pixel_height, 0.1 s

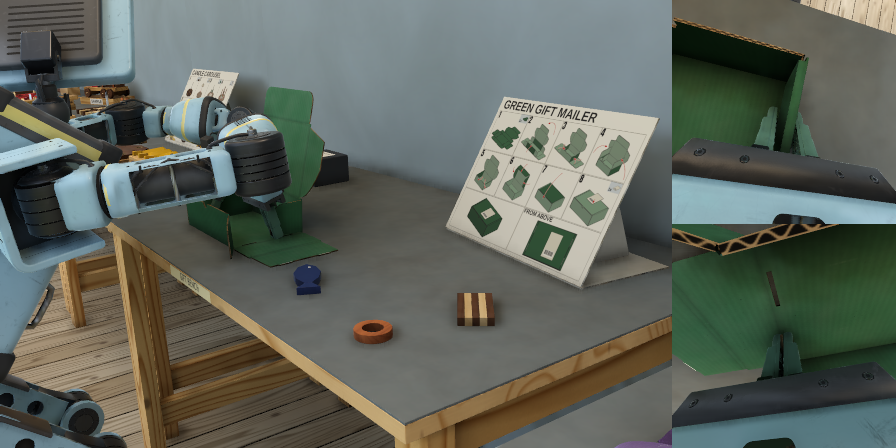R -156 456 1553, 24 96 16, -54 -1 84, 2. L -319 437 1741, -43 87 -26, -53 -1 85, 20. Base. Camera 473, -2 28 96, 100 6 0

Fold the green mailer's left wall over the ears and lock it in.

R276238000499501503498 L204205037501502503500 B500500500
